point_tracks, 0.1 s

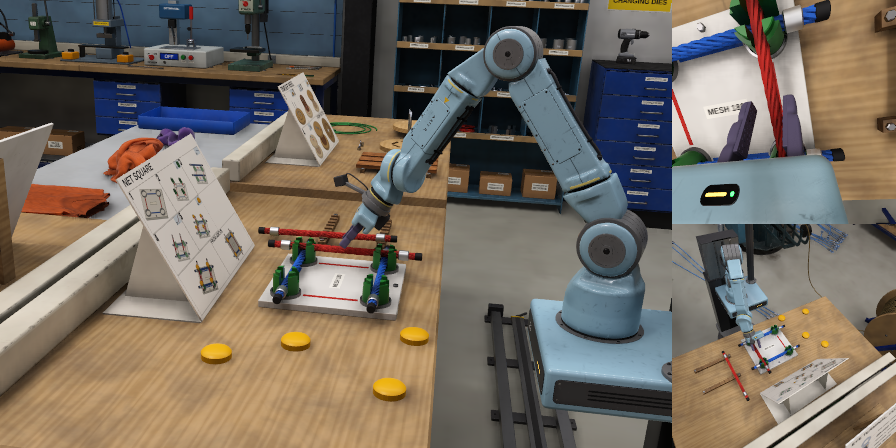R 27 28 1649, -60 72 34, 16 -30 94, 32. Camera 616, 4 -95 -31
0: (381.1, 195.3, 1.608)
1: (345.3, 239.5, 1.625)
2: (348.9, 231.8, 1.674)

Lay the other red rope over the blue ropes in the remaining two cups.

0: (381.4, 191.1, 1.614)
1: (345.7, 235.1, 1.630)
2: (349.3, 227.7, 1.680)
